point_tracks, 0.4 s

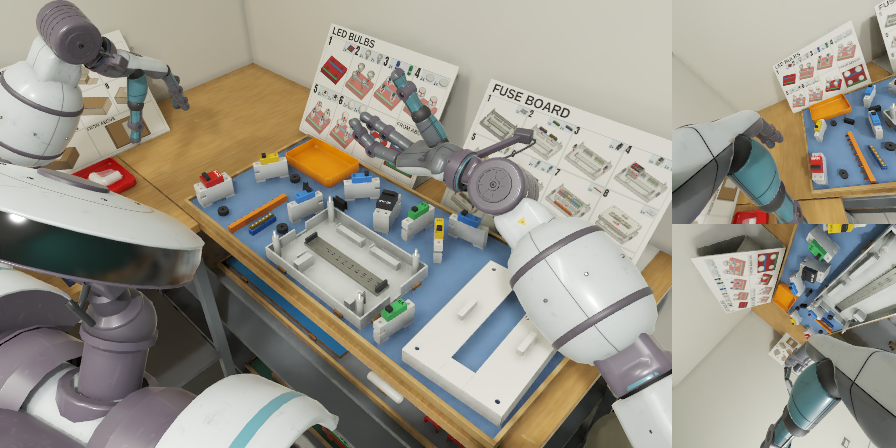R 73 -197 906, -64 -77 2, -33 29 90, 119, tips 21 -14 152, 30 130 154, 6 130 154. L -367 -220 1156, 6 76 65, -46 60 -66, 119, tips 21 13 152, 30 -130 154, 6 -130 154. Camera 824, -6 -76 -65
0: (427.1, 158.7, 0.903)
1: (398.5, 79.4, 0.843)
2: (363.8, 121.4, 0.968)
3: (0.021, -0.014, 0.152)
4: (0.030, 0.130, 0.154)
5: (0.006, 0.130, 0.154)
10: (141.8, 62.3, 1.078)
11: (134.9, 133.5, 1.110)
12: (179.6, 101.8, 1.201)
13: (0.021, 0.013, 0.152)
14: (0.030, -0.130, 0.154)
15: (0.006, -0.130, 0.154)

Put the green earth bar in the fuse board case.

0: (422.8, 150.6, 0.877)
1: (454.9, 64.2, 0.851)
2: (377.5, 89.5, 0.931)
3: (0.021, -0.013, 0.152)
5: (0.006, 0.130, 0.155)
10: (141.8, 62.3, 1.078)
11: (134.8, 133.5, 1.110)
12: (179.6, 101.8, 1.201)
